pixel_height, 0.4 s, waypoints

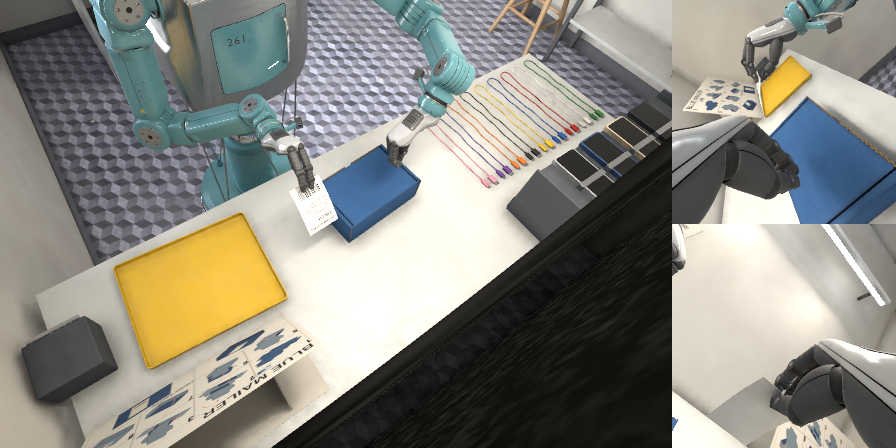R -21 707 498, 40 53 -74, 26 -85 -47, 0, tips 16 43 122, 23 52 124, 4 54 124. L 192 745 611, 4 100 -6, 77 0 64, 0, tips 15 -40 125, 21 -52 126, 4 -50 126. Base. Camera 890, 5 87 50, 100 -6 0

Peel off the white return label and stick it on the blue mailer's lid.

R350166180500498500501t505522489i497484491m501491495 L397157145500500500501t501483493i498512495m500506497 B500500500
